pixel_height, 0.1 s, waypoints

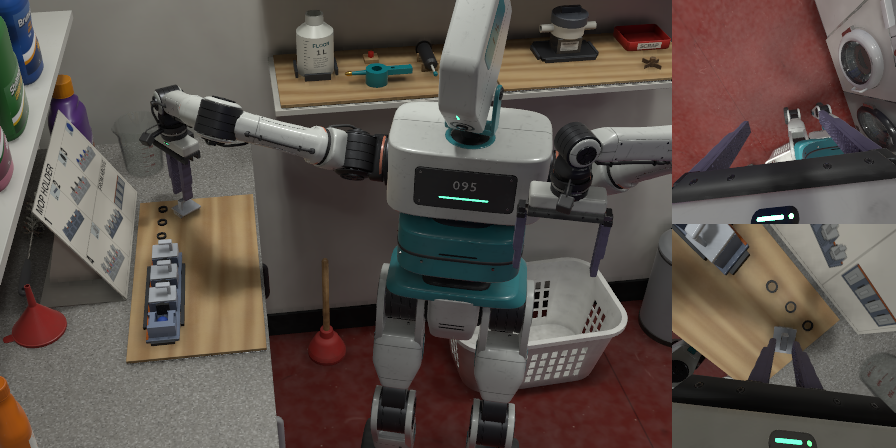R -393 1236 1753, 0 100 0, -71 0 71, 30. L 394 1030 1220, 0 100 0, -98 0 19, 128. Base. Camera 1312, -1 61 79, 100 1 0

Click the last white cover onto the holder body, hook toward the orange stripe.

R183201044 B500500500
